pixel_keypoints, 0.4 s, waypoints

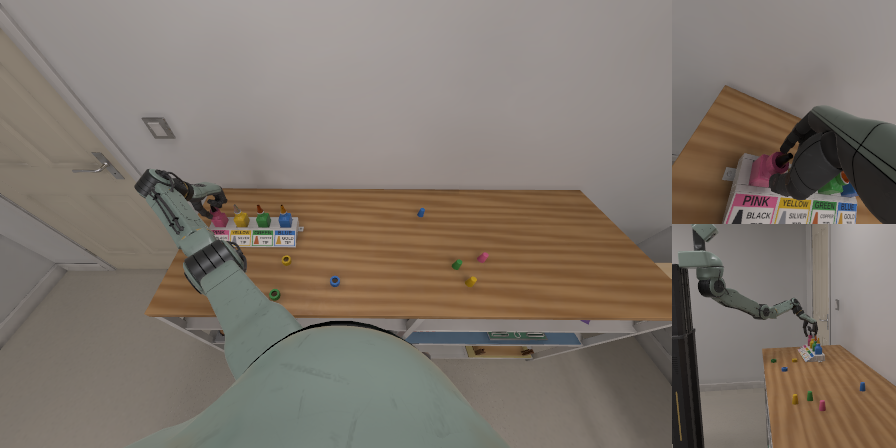R -475 -56 873, -1 63 77, 35 -72 60, 23, tips 18 27 149, 22 85 150, 8 53 89, -13 49 79. Base. Head 5 50. Camera 758, 0 -64 -77

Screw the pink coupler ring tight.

R364442502375485496381470506t502499500i498501500m500500500r500500500 B500500500 E501500
